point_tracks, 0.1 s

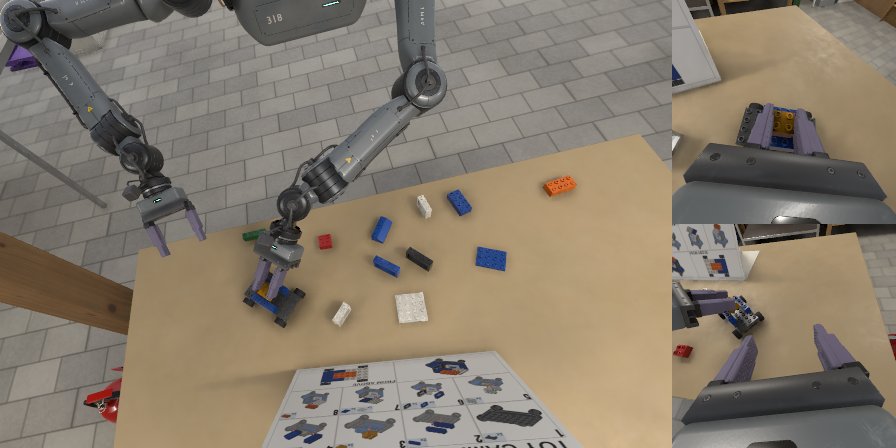R -354 45 781, 39 91 10, -92 40 -5, 80. L -158 145 759, -35 91 21, -84 -41 36, 30. Camera 785, -15 -47 -87
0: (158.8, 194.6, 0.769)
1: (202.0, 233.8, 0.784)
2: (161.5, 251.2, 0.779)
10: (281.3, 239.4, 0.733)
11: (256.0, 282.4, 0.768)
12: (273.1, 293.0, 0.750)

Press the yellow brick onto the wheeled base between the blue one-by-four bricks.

0: (158.4, 194.6, 0.769)
1: (201.7, 233.9, 0.783)
2: (161.2, 251.3, 0.778)
10: (281.3, 239.7, 0.735)
11: (261.0, 285.7, 0.764)
12: (267.8, 289.9, 0.757)
